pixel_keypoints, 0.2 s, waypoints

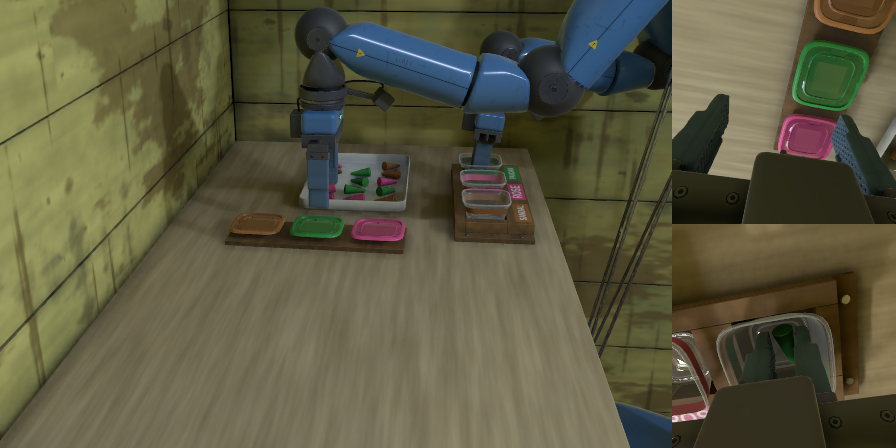R 265 -98 1540, -11 91 39, 12 -38 92, 21. L -18 -56 1229, 1 92 38, 12 -38 92, 94. Base. Camera 520, -1 -93 -38

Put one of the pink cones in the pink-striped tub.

R652302492 L486325500491424500481463500 B500500500
